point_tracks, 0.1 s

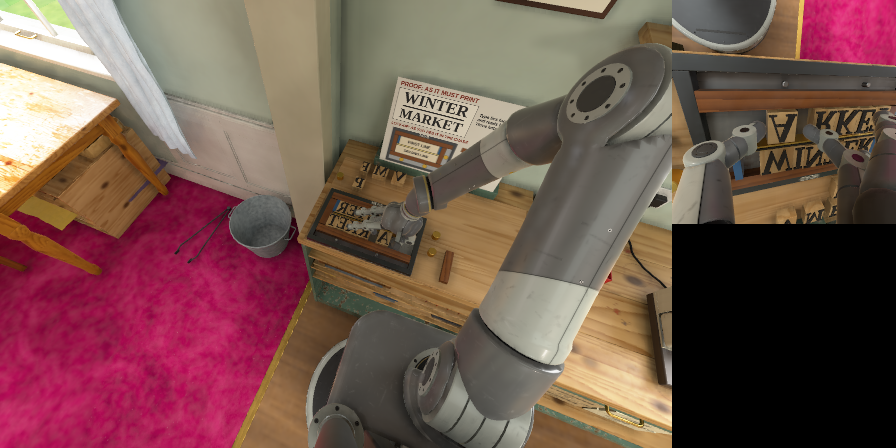R 159 37 929, -22 40 89, -90 -44 -3, 50, tips 0 -36 176, 30 116 164, 0 37 179, -30 113 167. Base. Camera 878, 0 -50 -87
0: (400.2, 219.2, 0.822)
1: (394.0, 239.2, 0.930)
2: (374.7, 229.7, 0.928)
3: (0.000, -0.036, 0.176)
4: (0.030, 0.116, 0.164)
5: (0.000, 0.037, 0.179)
6: (-0.030, 0.113, 0.167)
base: (0.000, 0.000, 0.000)

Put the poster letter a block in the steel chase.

0: (397.9, 218.2, 0.824)
1: (390.5, 238.0, 0.932)
2: (371.7, 228.4, 0.928)
3: (0.000, -0.037, 0.176)
4: (0.030, 0.123, 0.159)
5: (0.000, 0.036, 0.178)
6: (-0.030, 0.123, 0.159)
